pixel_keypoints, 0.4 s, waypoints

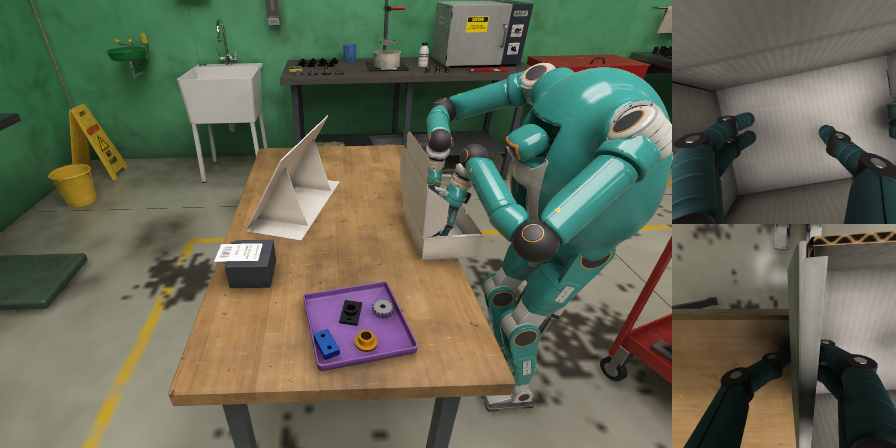R 307 -61 1334, -7 85 52, 8 53 -85, 4, tips 0 1 144, 12 22 145, -12 23 145. L 309 9 1178, -28 81 51, 16 -49 86, 71, tips 0 48 146, 12 -40 147, -12 -39 147. Base. Camera 1495, -2 -84 -54

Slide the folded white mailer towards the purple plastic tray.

R595425501588472497589475504t500510494i500493499m500492498 L632435439608478439613499442t500494499i500499500m500499500 B500500500
